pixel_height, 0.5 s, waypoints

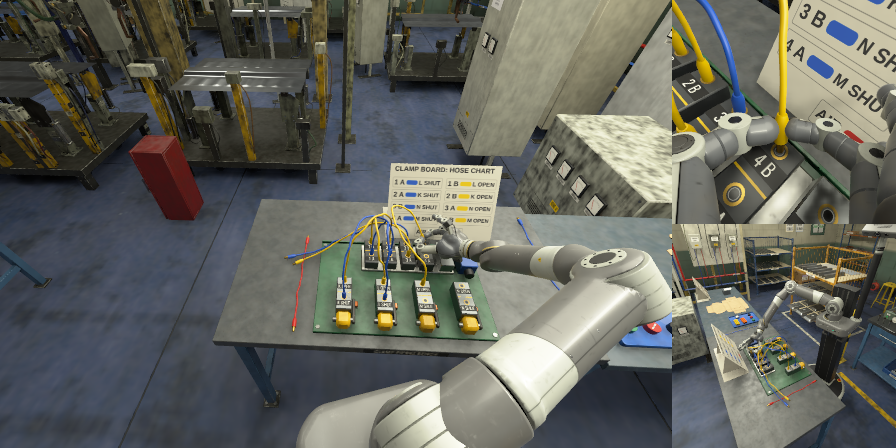R 321 812 740, -54 46 70, 76 -9 64, 4, tips 0 -17 157, 30 95 177, 0 11 160, -30 108 170. Base. Head -13 45. Camera 904, 0 71 70, 100 0 0

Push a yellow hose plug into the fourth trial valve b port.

R420237084500500500496t500513493i500500500m500479487r500500499
